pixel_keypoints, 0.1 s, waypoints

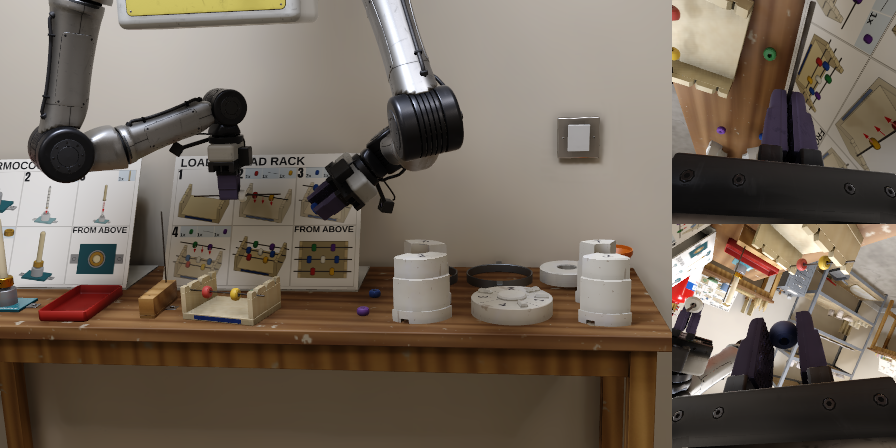R -30 -35 1685, -78 62 14, 39 64 -66, 23. L -214 -62 1785, 4 98 21, 16 -21 96, 2. Base. Camera 1379, -4 -98 -21

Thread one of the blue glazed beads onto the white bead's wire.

R529433523470451523473470525 L390364500395451499392453502 B500500500
